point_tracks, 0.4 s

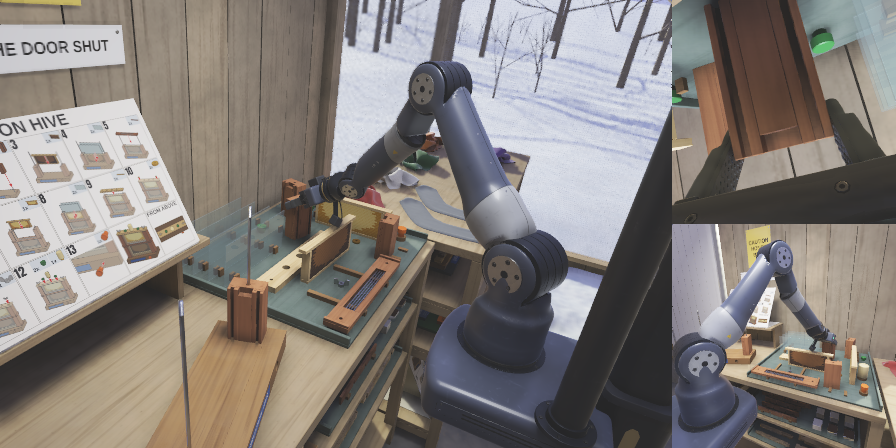R -103 -62 1309, -68 20 71, -65 27 -70, 66. Base. Camera 639, 9 -90 -43
0: (326.6, 190.4, 1.224)
1: (308.8, 197.4, 1.339)
2: (287.1, 204.7, 1.278)
base: (0.000, 0.000, 0.000)

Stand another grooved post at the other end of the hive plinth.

0: (331.0, 166.8, 1.199)
1: (308.4, 176.6, 1.306)
2: (290.4, 182.9, 1.249)
